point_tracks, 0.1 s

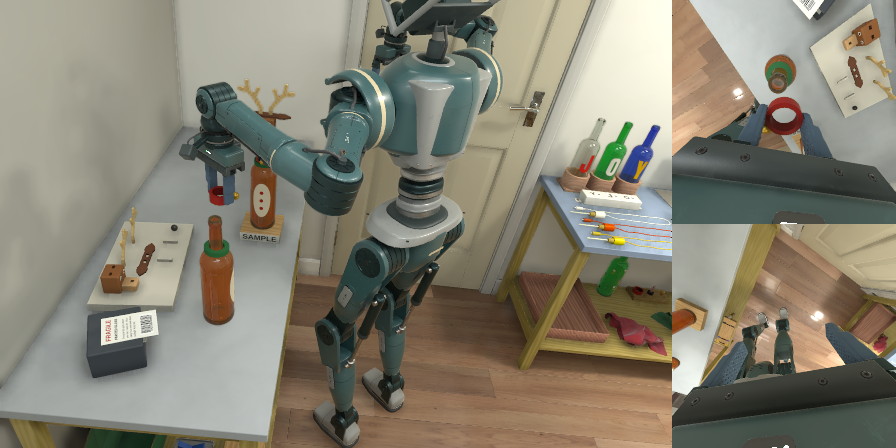R 161 -439 1527, -11 81 58, 75 -32 58, 110. L -248 -67 1044, -10 81 58, -73 -46 51, 46. Base. Camera 926, 11 -81 -58
0: (393.1, 44.6, 1.457)
1: (371.7, 86.7, 1.489)
2: (400.1, 80.5, 1.565)
10: (217.4, 141.6, 0.974)
11: (210.5, 185.6, 1.061)
12: (229.1, 198.6, 1.028)
base: (0.000, 0.000, 0.000)

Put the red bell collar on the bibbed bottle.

0: (393.2, 44.6, 1.457)
1: (371.7, 86.7, 1.489)
2: (400.2, 80.5, 1.565)
10: (217.6, 142.4, 0.974)
11: (211.2, 186.8, 1.059)
12: (228.6, 199.0, 1.028)
